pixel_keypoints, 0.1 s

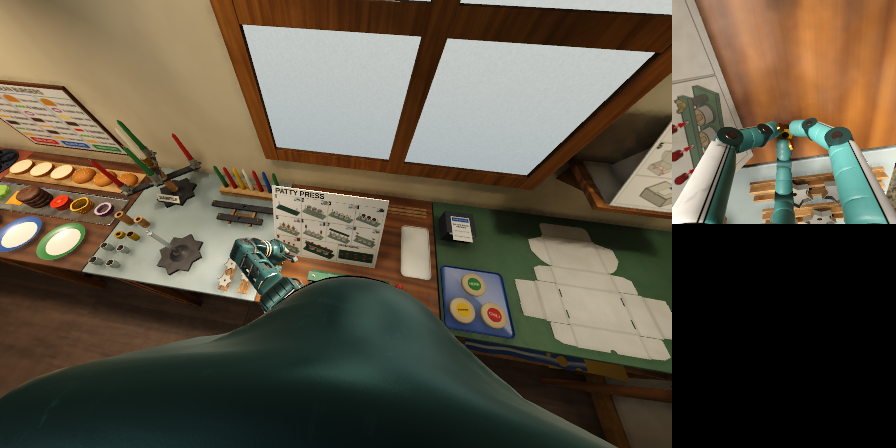R -234 162 918, 0 51 86, -76 56 -33, 13, tips 0 -13 151, 14 8 152, -13 7 152. Base. Camera 887, 0 -51 -86

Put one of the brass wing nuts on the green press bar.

R437538480446554480442558485t500504498i492496496m507496497 B500500500
